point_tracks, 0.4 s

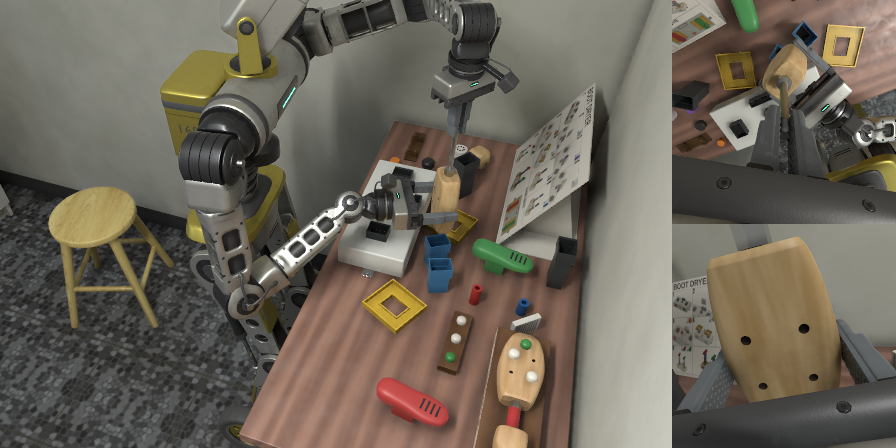R 236 -48 1232, 100 -6 5, 7 69 -72, 83. L 229 -182 1101, 1 71 70, -84 38 -38, 9. Base. Camera 1037, -1 -71 -70
0: (390.0, 203.7, 1.227)
1: (441.3, 184.8, 1.269)
2: (451.5, 217.3, 1.195)
10: (465.3, 70.3, 1.016)
11: (449.8, 129.5, 1.095)
12: (461.4, 124.7, 1.106)
base: (0.000, 0.000, 0.000)

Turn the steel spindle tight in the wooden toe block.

0: (390.0, 203.2, 1.226)
1: (441.7, 185.7, 1.265)
2: (451.0, 215.0, 1.198)
10: (465.1, 70.2, 1.016)
11: (447.8, 130.6, 1.092)
12: (463.1, 123.5, 1.109)
